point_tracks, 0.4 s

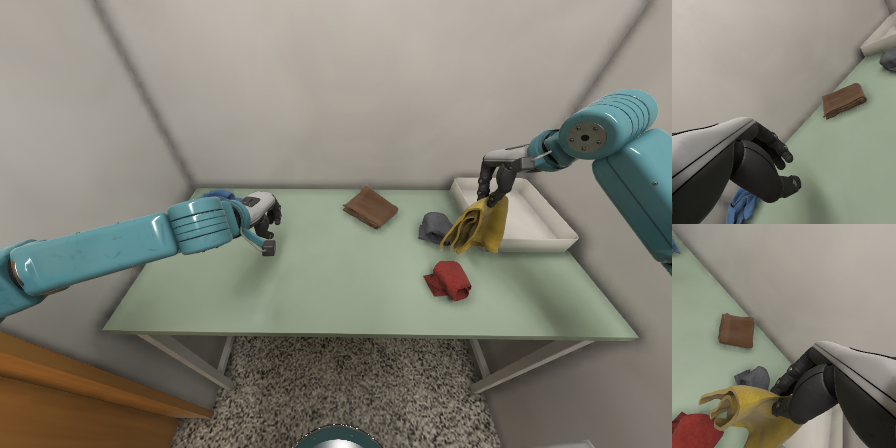R 319 -58 520, 0 72 70, -11 -69 71, 3, tips 8 31 124, 21 46 124, 5 52 127. L -146 7 553, 5 48 87, -16 87 -47, 20, tips 15 -29 124, 21 -64 125, 4 -64 125. Base. Head -5 46. Camera 1366, 0 -69 -72
0: (511.5, 143.4, 0.436)
1: (486.3, 199.5, 0.512)
2: (480.5, 193.1, 0.528)
3: (0.008, 0.031, 0.124)
4: (0.021, 0.046, 0.124)
5: (0.005, 0.052, 0.127)
10: (253.4, 195.7, 0.448)
11: (268.7, 233.9, 0.544)
12: (273.7, 218.6, 0.563)
13: (0.015, -0.029, 0.124)
14: (0.021, -0.064, 0.125)
15: (0.004, -0.064, 0.125)
base: (0.000, 0.000, 0.000)
head: (-0.088, 0.803)

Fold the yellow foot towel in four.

0: (543.4, 147.5, 0.440)
1: (515.4, 204.2, 0.510)
2: (510.1, 198.8, 0.525)
3: (0.019, 0.068, 0.108)
4: (0.018, 0.026, 0.113)
5: (0.005, 0.035, 0.118)
10: (253.4, 195.7, 0.448)
11: (268.7, 233.9, 0.544)
12: (273.7, 218.7, 0.562)
14: (0.021, -0.065, 0.126)
